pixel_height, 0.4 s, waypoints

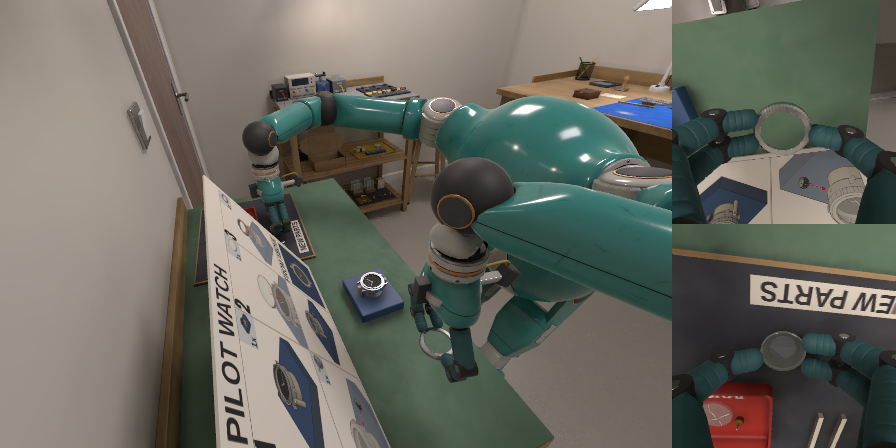R -175 460 652, 1 100 -2, 44 -2 -90, 30, tips 0 -25 130, 12 22 131, -12 22 131. L 118 387 253, 0 100 0, 16 0 -99, 39, tips 0 29 130, 12 -28 130, -12 -28 131. Base. Camera 479, -3 57 82, 100 5 0

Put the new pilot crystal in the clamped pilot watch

R276225022502500501485t500507498i500495498m500494498 L436345092500500500486t500493498i500506498m500506498 B500500500
